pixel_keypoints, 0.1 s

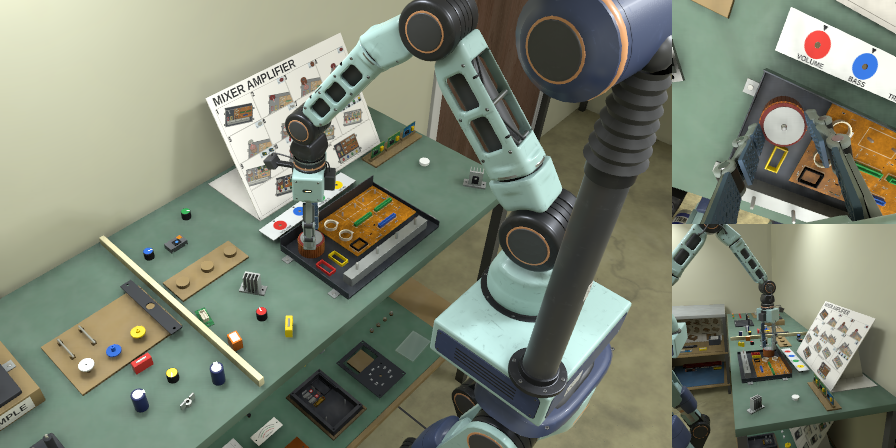R -53 15 1439, -1 73 69, 7 -68 73, 53. Base. Camera 1904, 1 -73 -68

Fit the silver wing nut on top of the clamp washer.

R469434479469516481472483479 B500500500
